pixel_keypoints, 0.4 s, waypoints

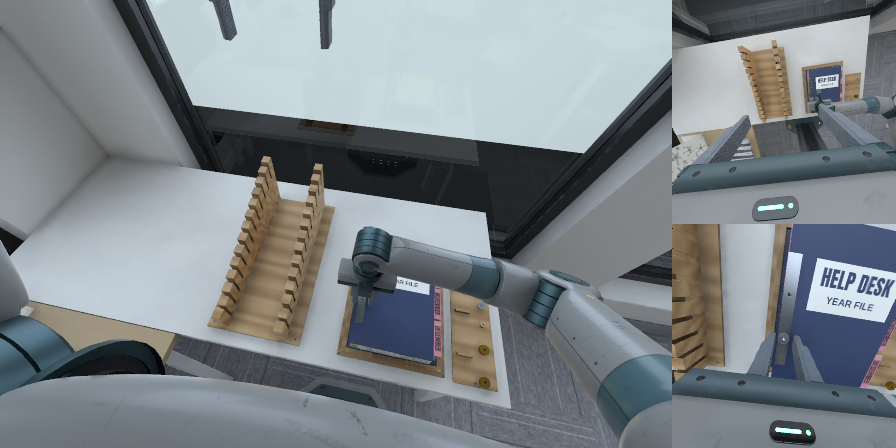R 72 200 759, 0 58 81, 98 16 -12, 32. L -82 -262 385, 0 58 81, 98 16 -12, 128. Base. Head 12 54. Camera 819, 0 -58 -82

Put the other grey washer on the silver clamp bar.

R591575481 L420087499493219500389206499 B500500500
